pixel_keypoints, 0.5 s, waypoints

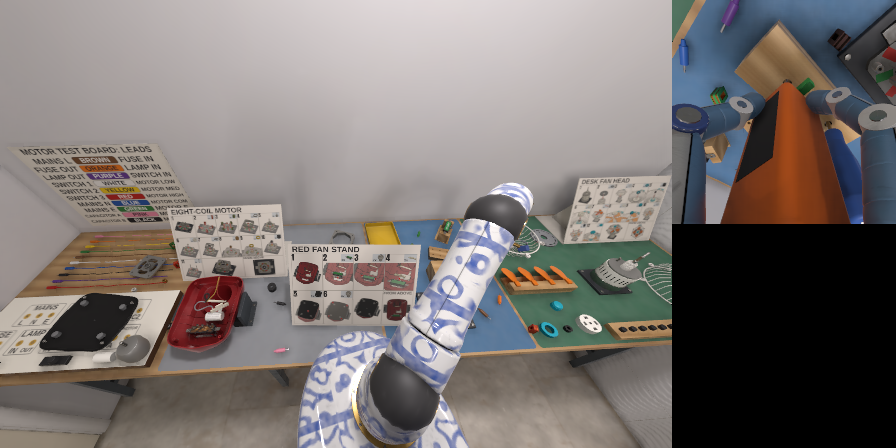R 521 115 823, 0 71 71, -95 21 -21, 41, tips 0 -26 146, 25 14 146, -28 16 146. Base. Head -15 45. Camera 1611, 0 -71 -71

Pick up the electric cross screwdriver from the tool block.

R672477389657515400647520403t500518492i474488488m527485487 B500500500 E501500
